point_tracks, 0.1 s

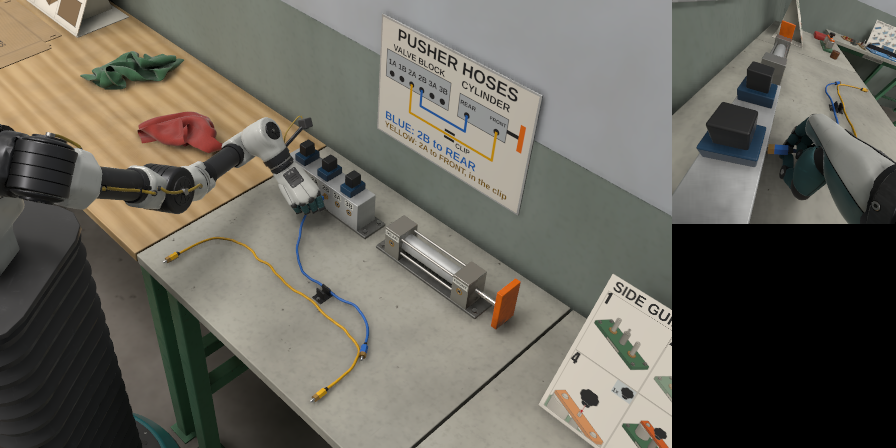R -45 -38 1988, 28 57 77, 53 58 -62, 0, tips 13 43 102, 20 46 106, 7 45 61, -10 44 56, -22 42 51. Base. Camera 1361, 0 -73 -68
0: (300.1, 176.6, 1.895)
1: (313.9, 204.9, 1.994)
2: (318.2, 209.7, 1.982)
3: (0.013, 0.043, 0.102)
4: (0.020, 0.046, 0.106)
5: (0.007, 0.045, 0.061)
6: (-0.010, 0.044, 0.056)
7: (-0.022, 0.042, 0.051)
base: (0.000, 0.000, 0.000)

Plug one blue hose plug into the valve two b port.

0: (302.0, 173.3, 1.895)
1: (315.9, 201.5, 1.994)
2: (320.3, 206.4, 1.981)
3: (0.021, 0.063, 0.089)
4: (0.025, 0.026, 0.086)
5: (0.006, 0.045, 0.063)
6: (-0.011, 0.044, 0.055)
